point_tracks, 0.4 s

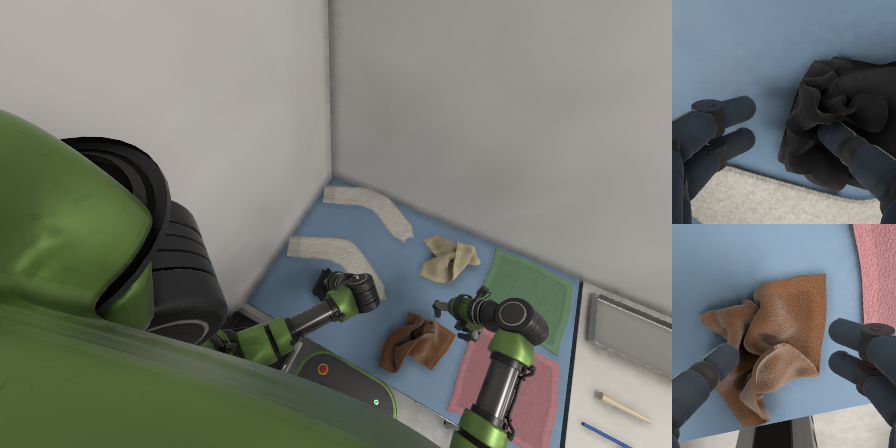R 312 268 797, 0 50 86, 78 54 -32, 58, tips 0 -38 145, 12 37 146, -12 37 146. L 12 235 928, 0 50 87, -71 -61 35, 40, tips 0 31 146, 12 -26 146, -12 -26 147. Base. Head 29 60. Camera 1757, 0 -50 -86
0: (467.2, 311.0, 0.694)
1: (437.3, 312.7, 0.810)
2: (463.1, 331.2, 0.785)
3: (0.000, -0.038, 0.145)
4: (0.012, 0.037, 0.146)
5: (-0.012, 0.037, 0.146)
10: (339.5, 285.4, 0.824)
11: (332.1, 290.8, 0.938)
12: (345.7, 304.1, 0.917)
13: (0.000, 0.031, 0.146)
14: (0.012, -0.026, 0.146)
15: (-0.012, -0.026, 0.147)
base: (0.000, 0.000, 0.000)
head: (0.501, 1.043)

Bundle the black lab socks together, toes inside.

0: (467.2, 311.0, 0.694)
1: (437.1, 312.6, 0.810)
2: (463.2, 331.3, 0.785)
10: (340.4, 284.7, 0.815)
11: (333.4, 290.9, 0.929)
12: (346.1, 303.3, 0.909)
13: (0.000, 0.026, 0.146)
14: (0.012, -0.027, 0.147)
15: (-0.012, -0.027, 0.147)
